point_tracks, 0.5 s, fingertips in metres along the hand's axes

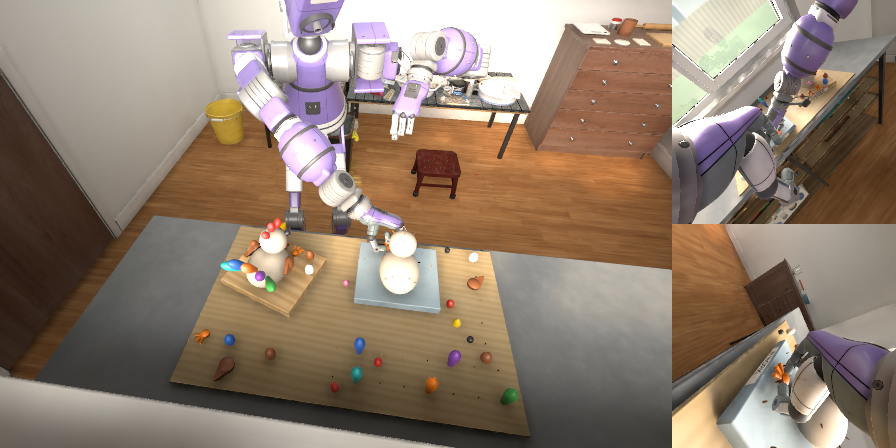R 143 72 889, 20 93 30, 98 -19 -5, 5, tips 18 31 106, 18 59 108, 7 44 66, -10 42 59. L 171 -241 931, 0 70 72, 42 -65 63, 26, tips 17 -18 106, 16 -75 108, 6 -43 74, -10 -40 66. Base. Camera 728, 0 -70 -72
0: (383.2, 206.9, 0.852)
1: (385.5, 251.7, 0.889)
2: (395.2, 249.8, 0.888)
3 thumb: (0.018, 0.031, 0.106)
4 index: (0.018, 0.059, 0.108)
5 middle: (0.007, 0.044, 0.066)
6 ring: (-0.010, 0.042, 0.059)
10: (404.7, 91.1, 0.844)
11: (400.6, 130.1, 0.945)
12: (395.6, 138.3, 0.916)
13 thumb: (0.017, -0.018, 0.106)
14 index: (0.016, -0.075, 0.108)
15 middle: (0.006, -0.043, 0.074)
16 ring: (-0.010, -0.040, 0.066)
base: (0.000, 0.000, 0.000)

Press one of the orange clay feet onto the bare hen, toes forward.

0: (382.7, 206.8, 0.850)
1: (386.0, 251.5, 0.888)
2: (394.6, 249.8, 0.887)
3 thumb: (0.017, 0.032, 0.105)
4 index: (0.018, 0.055, 0.107)
5 middle: (0.007, 0.044, 0.067)
6 ring: (-0.010, 0.041, 0.060)
10: (404.6, 91.1, 0.844)
11: (400.6, 130.1, 0.945)
12: (395.5, 138.4, 0.916)
13 thumb: (0.016, -0.018, 0.107)
14 index: (0.016, -0.076, 0.108)
16 ring: (-0.010, -0.040, 0.065)
